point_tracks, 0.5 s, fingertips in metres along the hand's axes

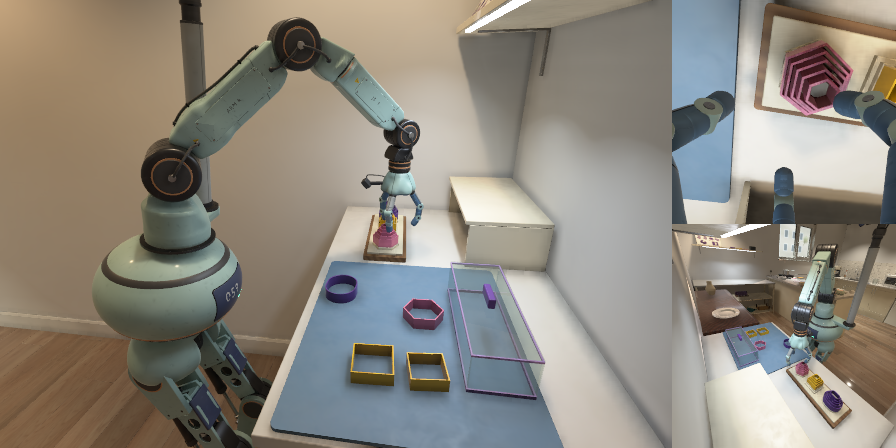R 173 -8 1086, 1 92 39, 49 -34 80, 85, tips 0 -50 146, 43 25 147, -44 25 147. Base. Camera 525, -2 -92 -38
0: (397.6, 180.0, 1.040)
1: (388.3, 226.7, 1.044)
2: (401.4, 214.4, 1.128)
3 thumb: (0.000, -0.050, 0.146)
4 index: (0.043, 0.025, 0.147)
5 middle: (-0.044, 0.025, 0.147)
base: (0.000, 0.000, 0.000)

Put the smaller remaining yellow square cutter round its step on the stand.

0: (403.4, 195.9, 0.928)
1: (395.8, 248.6, 0.929)
2: (404.8, 232.4, 1.019)
3 thumb: (0.000, -0.051, 0.146)
4 index: (0.044, 0.025, 0.146)
